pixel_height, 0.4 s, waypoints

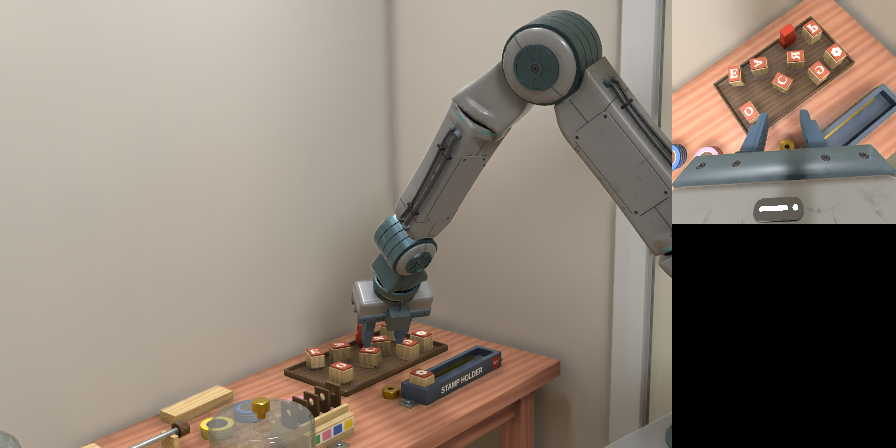R 51 603 1599, -14 82 56, 97 0 24, 41. Camera 686, -1 25 97, 100 3 0

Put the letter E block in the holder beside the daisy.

R364331083504447503500
